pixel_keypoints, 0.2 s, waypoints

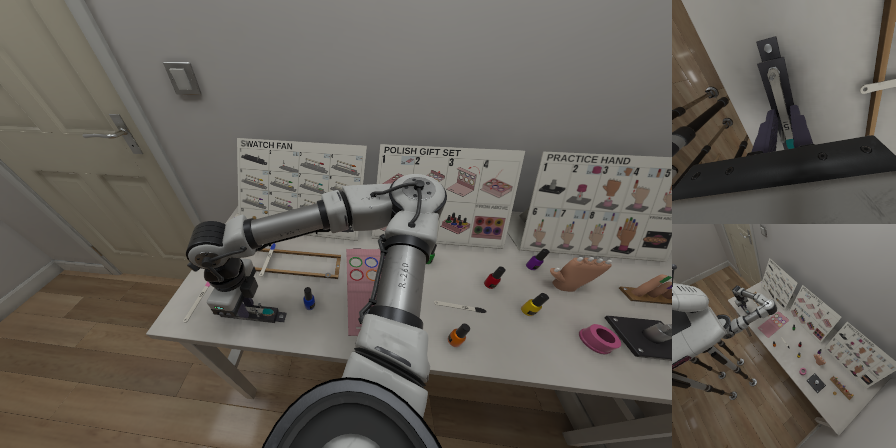R -218 202 541, 0 74 67, 11 -67 74, 19. Base. Camera 545, 0 -74 -67

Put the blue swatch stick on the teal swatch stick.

R394580499405636494413610504 B500500500
